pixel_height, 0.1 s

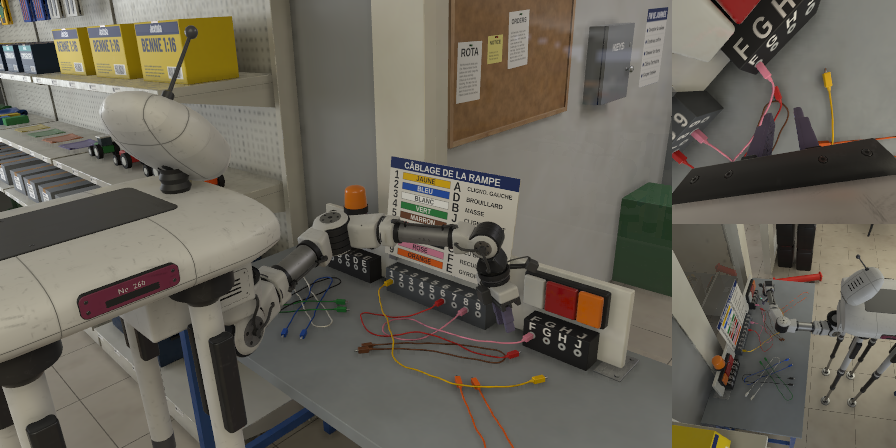R 352 691 1133, 24 97 6, 23 1 -97, 28. Base. Camera 800, -2 35 94, 100 6 0

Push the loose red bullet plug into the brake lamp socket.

R504328092500495500494 B500500500
